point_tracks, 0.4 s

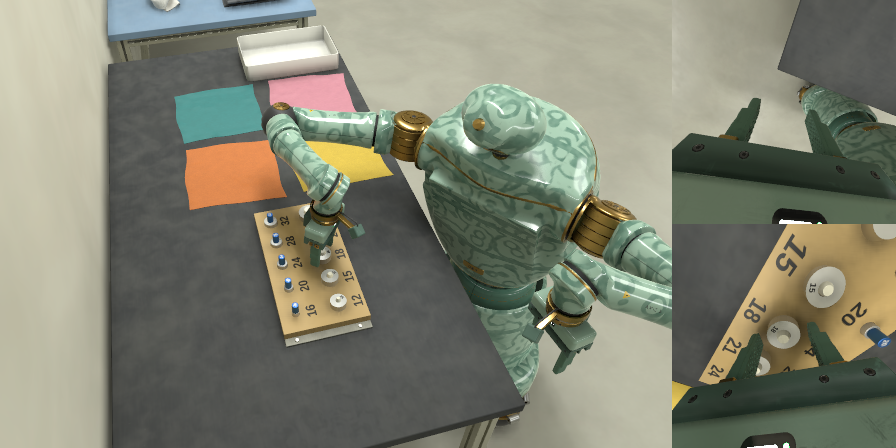R -33 62 1371, -8 67 74, -42 65 -63, 60. L 381 229 1071, 1 69 72, -39 -66 64, 60. Base. Camera 1078, 0 -69 -72
0: (324.5, 214.8, 1.282)
1: (328.3, 238.4, 1.396)
2: (313.3, 262.0, 1.346)
10: (564.0, 311.1, 0.985)
11: (533.0, 332.8, 1.097)
12: (560.6, 368.4, 1.045)
base: (0.000, 0.000, 0.000)

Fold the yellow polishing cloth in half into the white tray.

0: (326.1, 199.8, 1.249)
1: (329.8, 225.3, 1.363)
2: (314.5, 248.9, 1.313)
10: (539.8, 298.4, 1.013)
11: (516.8, 319.4, 1.127)
12: (532.4, 356.2, 1.072)
